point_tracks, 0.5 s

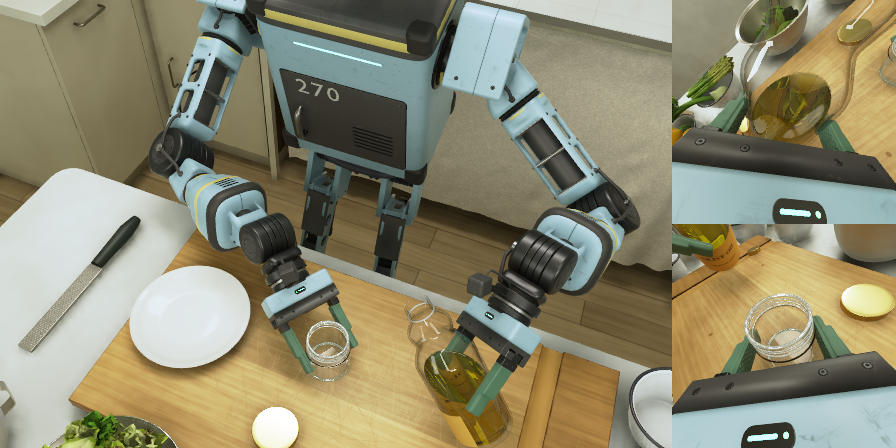R -10 203 992, 48 86 -15, -84 41 -36, 71. L 167 225 863, -55 83 0, -34 -23 91, 84. Camera 1910, 1 -65 -76
0: (292.2, 285.0, 1.010)
1: (352.4, 338.3, 1.009)
2: (303.5, 366.2, 0.976)
10: (505.7, 314.4, 0.863)
11: (438.4, 370.8, 0.911)
12: (477.6, 406.2, 0.816)

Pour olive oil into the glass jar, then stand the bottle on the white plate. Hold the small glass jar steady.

0: (292.0, 284.7, 1.011)
1: (349.8, 339.3, 1.008)
2: (306.1, 364.3, 0.978)
10: (461.1, 307.1, 0.873)
11: (417.4, 375.1, 0.923)
12: (431.9, 396.6, 0.830)
